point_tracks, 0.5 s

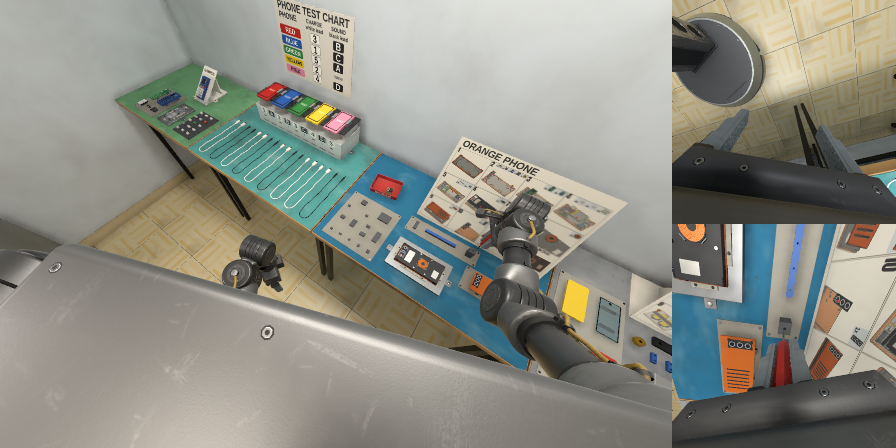R 526 67 808, 0 51 86, 25 -83 49, 16. L -211 178 799, 0 51 86, -38 -80 47, 94. Base. Camera 841, 0 -51 -86
0: (506.0, 224.7, 0.705)
1: (484.6, 246.4, 0.799)
2: (483.9, 237.5, 0.817)
10: (265.6, 261.5, 0.696)
11: (270.5, 259.9, 0.826)
12: (278.9, 289.4, 0.772)
base: (0.000, 0.000, 0.000)

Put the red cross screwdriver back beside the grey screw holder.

0: (504.6, 225.0, 0.711)
1: (483.4, 244.6, 0.809)
2: (483.0, 239.6, 0.819)
10: (265.6, 261.5, 0.696)
11: (270.5, 259.9, 0.827)
12: (278.8, 289.4, 0.772)
